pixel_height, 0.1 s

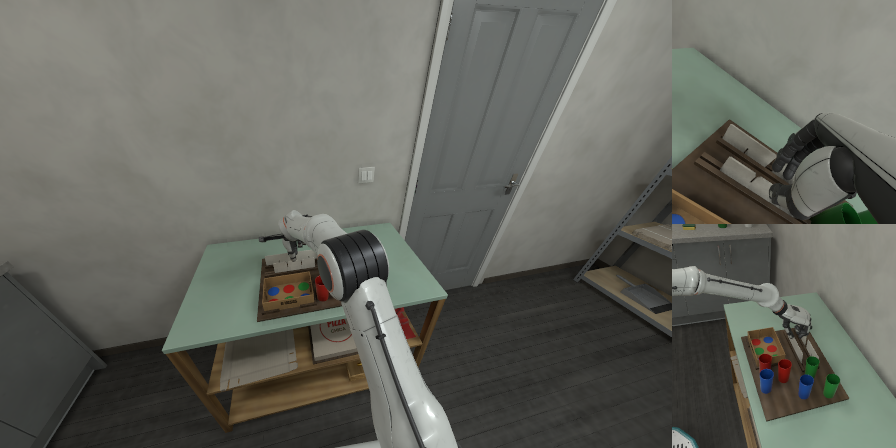R -192 653 773, -1 100 7, -21 -7 97, 17, tips 21 47 177, 33 85 178, 9 85 178, -14 57 94, -31 55 85. Camera 770, 0 54 84, 100 0 0

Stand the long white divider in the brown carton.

R293256100500500500501t500500500i500500500m500500500r500500500l500500500
